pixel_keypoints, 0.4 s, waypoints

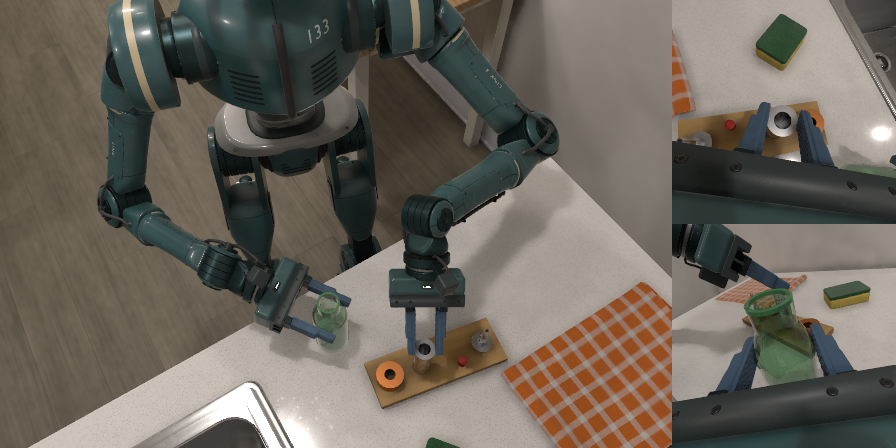R -1 154 1014, 92 39 -7, -38 80 -47, 57. L 139 190 971, 2 97 25, -100 1 4, 31. Base. Camera 1041, -4 -52 -85

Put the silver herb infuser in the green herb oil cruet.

R432595500506613497491666502 L590560478581672478594672479 B500500500
